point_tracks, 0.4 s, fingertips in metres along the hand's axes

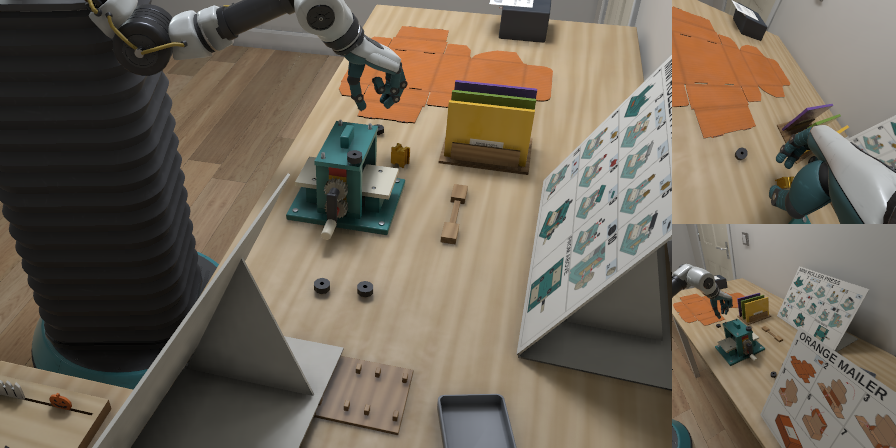R 67 -219 1289, 1 79 61, 93 -22 28, 30, tips 14 24 124, 23 70 126, 6 70 125, -10 40 66, -22 39 60. Base. Camera 720, -1 -79 -61
0: (374.8, 35.9, 1.215)
1: (359.9, 102.4, 1.282)
2: (385.9, 97.5, 1.295)
3 thumb: (0.014, 0.024, 0.124)
4 index: (0.023, 0.070, 0.126)
5 middle: (0.006, 0.070, 0.125)
6 ring: (-0.010, 0.040, 0.066)
7 little: (-0.022, 0.039, 0.060)
base: (0.000, 0.000, 0.000)

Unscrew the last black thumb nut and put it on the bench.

0: (371.8, 23.2, 1.149)
1: (355.2, 90.2, 1.227)
2: (384.7, 92.8, 1.219)
4 index: (0.023, 0.069, 0.126)
5 middle: (0.006, 0.069, 0.125)
6 ring: (-0.010, 0.040, 0.065)
7 little: (-0.021, 0.039, 0.060)
base: (0.000, 0.000, -0.001)
